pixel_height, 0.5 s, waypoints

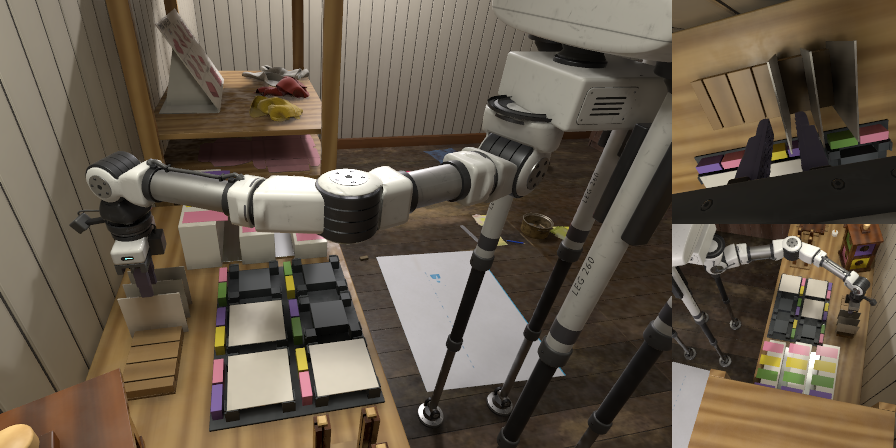R -330 516 557, -1 100 1, -20 -1 98, 24. Base. Camera 659, 2 55 83, 100 -4 0

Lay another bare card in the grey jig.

R150297108 B500500500
